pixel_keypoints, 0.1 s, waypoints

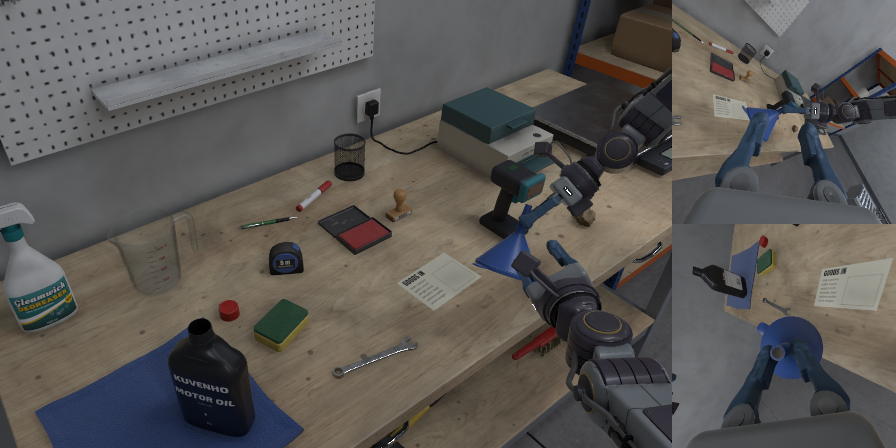R 337 -8 1017, -74 62 24, 27 -5 96, 15. L 279 49 797, -6 -48 88, 85 -49 -21, 34. Base. Camera 846, -1 -79 -62

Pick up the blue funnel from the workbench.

R740420495682476474682483459 L737631501 B500501500
